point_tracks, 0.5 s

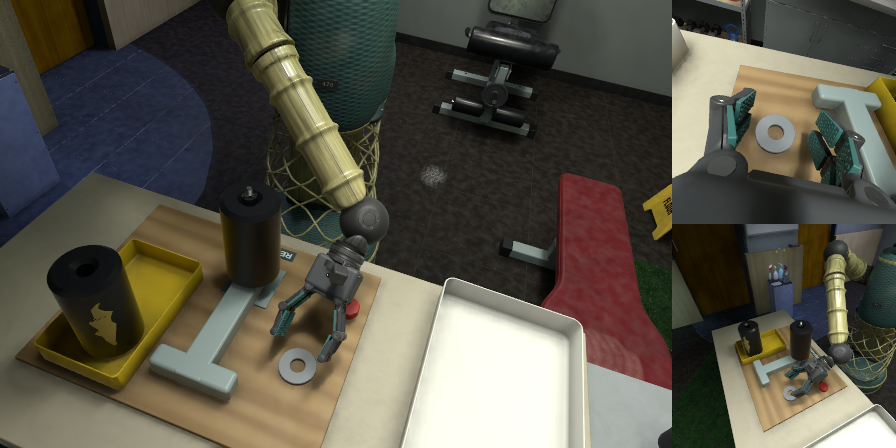R -56 198 779, -46 88 -13, -86 -41 30, 79. Camera 778, 9 -70 -71
0: (334.3, 276.6, 0.794)
1: (326.7, 354.5, 0.764)
2: (277.5, 326.3, 0.794)

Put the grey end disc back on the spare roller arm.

0: (328.7, 295.9, 0.812)
1: (321.0, 372.8, 0.781)
2: (273.1, 344.6, 0.810)
